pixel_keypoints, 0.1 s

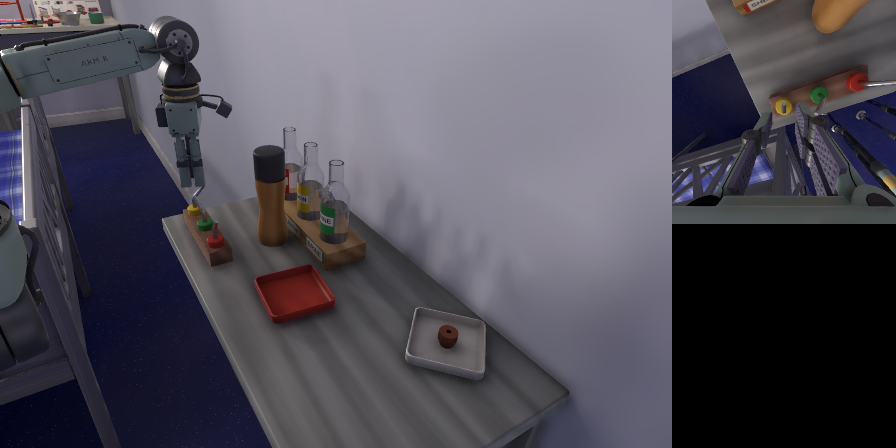R -279 -99 884, -3 85 52, 19 51 -84, 30. Base. Camera 1321, 3 -85 -52

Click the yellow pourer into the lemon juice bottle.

R349339504 B500500500
